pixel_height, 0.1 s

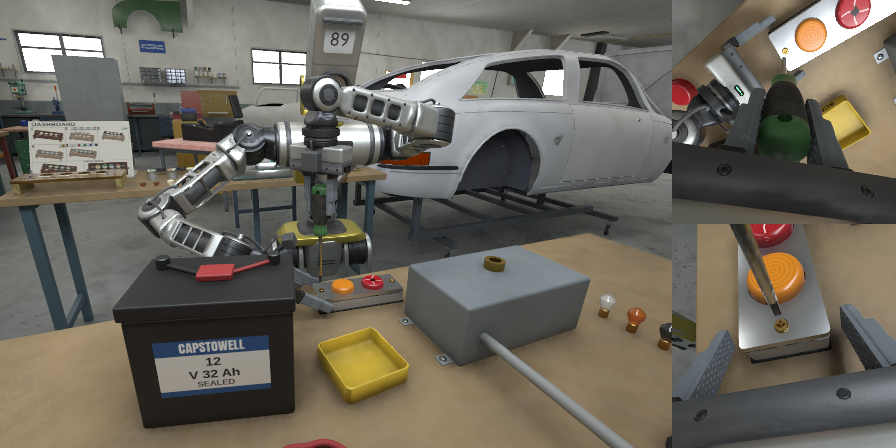R -26 398 661, 80 54 25, 30 0 -95, 94. L -26 201 659, 0 100 0, 89 0 -45, 34. Base. Camera 426, 1 34 94, 100 -2 0

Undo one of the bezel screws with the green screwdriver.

R319293028500500500466 L320206225500500500468 B500500500
